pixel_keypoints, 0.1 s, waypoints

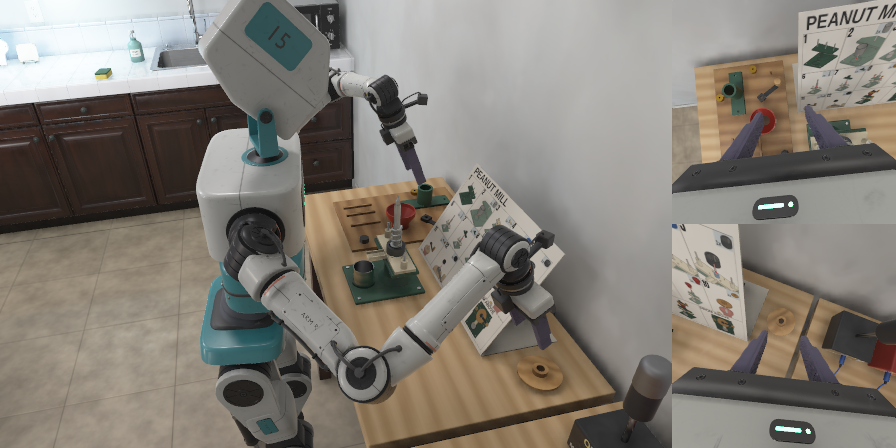R 377 205 1010, 41 64 65, 42 50 -76, 60. L 216 -143 1432, 39 71 58, 23 53 -81, 77. Base. Camera 924, -3 -83 -56

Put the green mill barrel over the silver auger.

R681605500678636500708677500 L570373569590434567577412564 B500500500
